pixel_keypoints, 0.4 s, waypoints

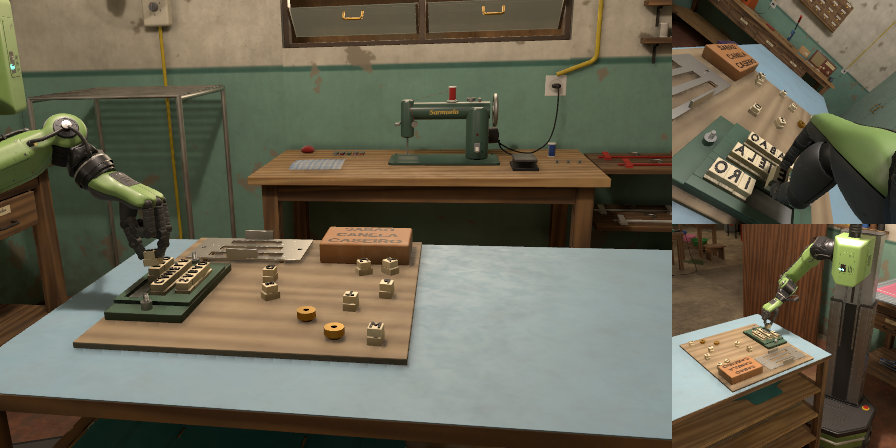R -302 42 1055, 15 97 17, 96 -10 -25, 7, tips 15 31 124, 15 62 125, 7 43 71, -10 40 63. Base. Camera 407, -3 -96 -27

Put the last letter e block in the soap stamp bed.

R297433505307540505318539508t501504499i501496499m500500500r500500500 B500500500
